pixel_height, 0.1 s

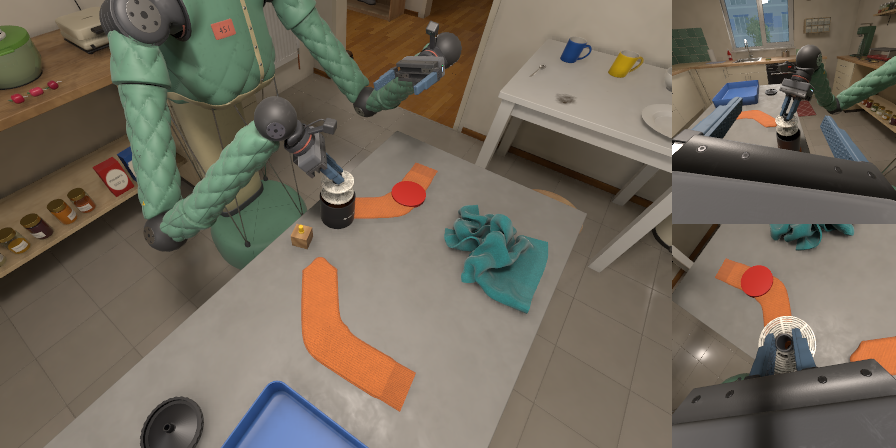R 3 564 607, 61 79 5, 8 0 -100, 23. L 148 423 764, -67 7 -74, -69 28 66, 110. Camera 729, 0 78 62, 100 0 0

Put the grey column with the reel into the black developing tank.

R337179143500500500477 L397086307
